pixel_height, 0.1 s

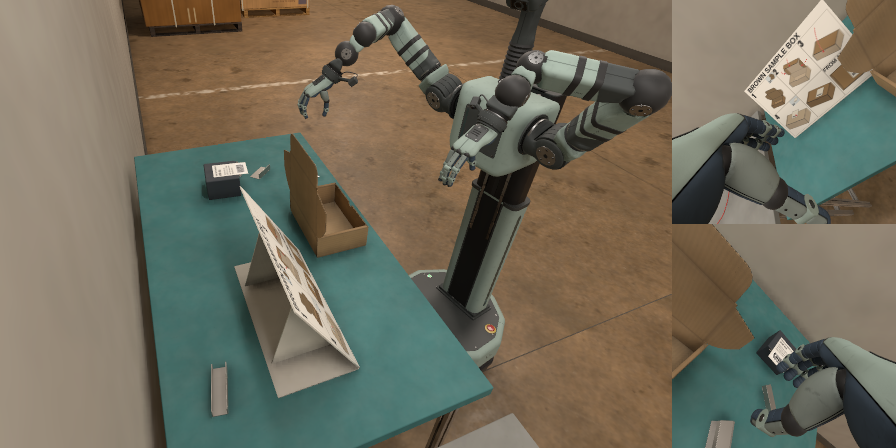R -39 562 1246, 0 100 0, -96 0 -28, 46, tips 13 10 104, 18 69 105, 3 69 105, -10 69 102. L 306 501 829, 0 100 0, 82 0 57, 81, tips 13 10 103, 18 -89 104, 3 -89 105, -11 -90 102. Base. Camera 854, 3 63 78, 100 -5 0

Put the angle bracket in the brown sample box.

R304121255500514501496t500503500i500499500m500499500r500498500 L457172352 B500500500
